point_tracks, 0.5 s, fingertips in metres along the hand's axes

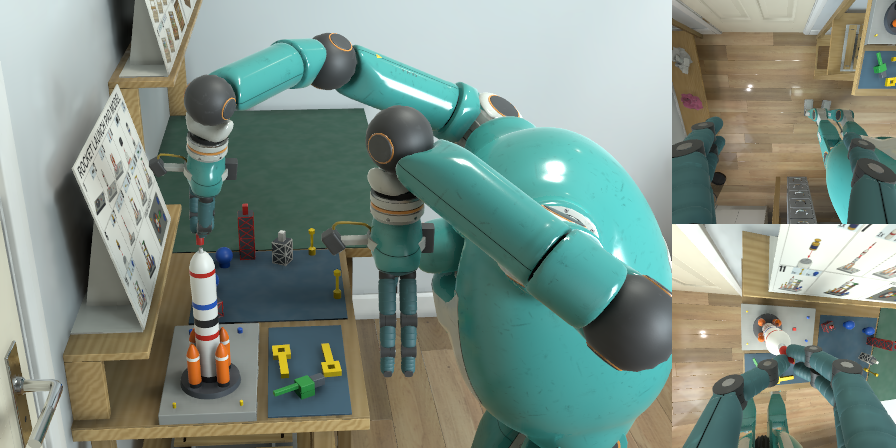R -210 9 1399, -14 78 61, -16 -62 77, 0, tips 0 -2 143, 12 11 145, -12 18 147. L 67 121 1048, 0 90 44, -1 -44 90, 126, tips 0 75 145, 12 -74 147, -12 -74 147. Base. Camera 941, 0 -90 -44
0: (205.1, 165.8, 1.326)
1: (201.8, 232.5, 1.391)
2: (201.3, 224.5, 1.406)
3 thumb: (0.000, -0.002, 0.143)
4 index: (0.012, 0.011, 0.145)
5 middle: (-0.012, 0.018, 0.147)
10: (395.3, 234.6, 0.995)
11: (388.1, 293.8, 1.114)
12: (397.0, 361.6, 0.983)
13 thumb: (0.000, 0.075, 0.145)
14 index: (0.012, -0.074, 0.147)
15 middle: (-0.012, -0.074, 0.147)
base: (0.000, 0.000, 0.000)

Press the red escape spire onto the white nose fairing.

0: (206.0, 173.1, 1.331)
1: (202.2, 239.4, 1.396)
2: (201.7, 231.4, 1.412)
3 thumb: (0.000, 0.006, 0.139)
4 index: (0.012, -0.002, 0.140)
5 middle: (-0.012, 0.019, 0.147)
10: (395.2, 234.5, 0.996)
11: (388.0, 293.7, 1.114)
12: (396.9, 361.5, 0.983)
